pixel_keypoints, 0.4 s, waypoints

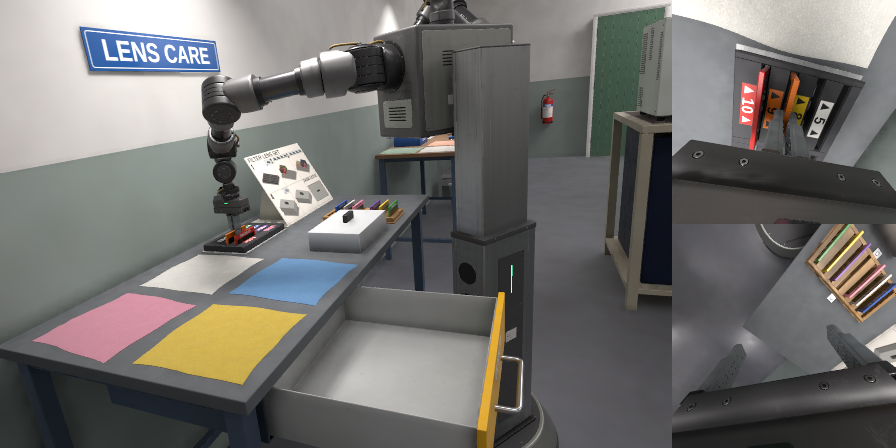R 252 -351 1712, 11 95 28, -85 23 -47, 110. L -329 30 1453, 10 96 28, -91 -2 40, 5. Base. Camera 1288, -10 -96 -28

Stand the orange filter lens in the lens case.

R561317500 L394462501398514500402514502 B500500500
